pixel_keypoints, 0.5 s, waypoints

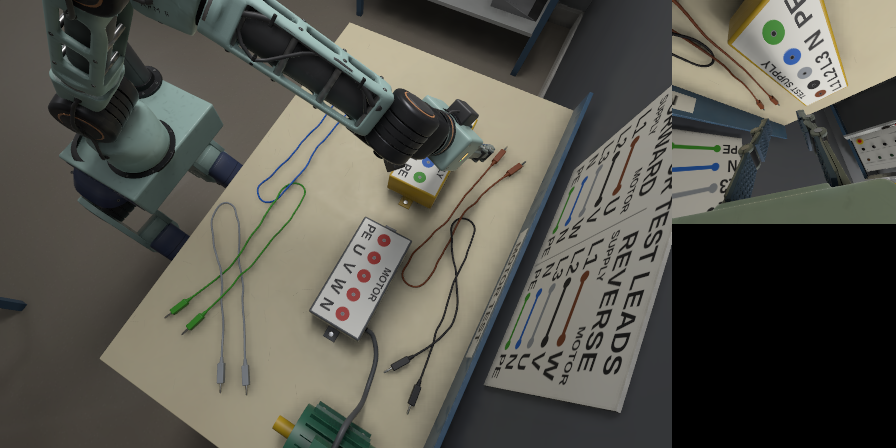R 246 -151 656, 60 -13 79, -57 -76 31, 46. Base. Camera 700, -5 -35 -94

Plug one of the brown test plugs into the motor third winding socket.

R639390608671398591646367587
